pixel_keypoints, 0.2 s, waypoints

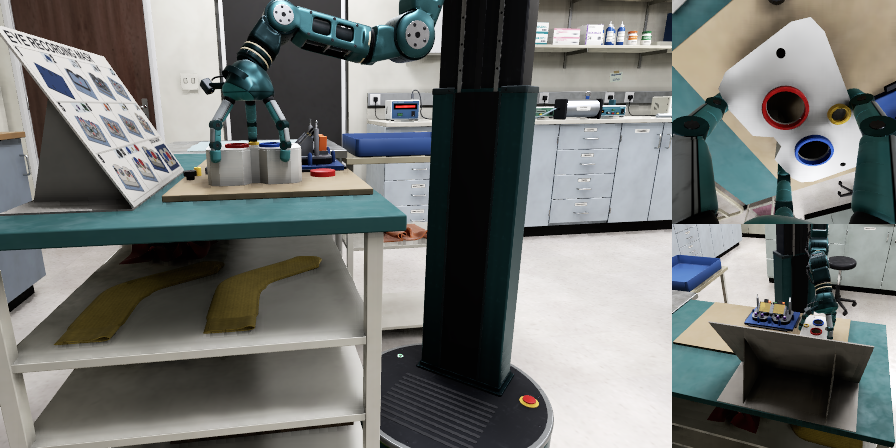R -158 -138 845, 1 97 25, 78 -17 61, 131, tips 0 -73 155, 71 41 153, -58 34 156. Base. Camera 1014, -1 -97 -26

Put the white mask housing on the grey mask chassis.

R411277499382380509444373502t501519502i466477505m518494501 B500500500
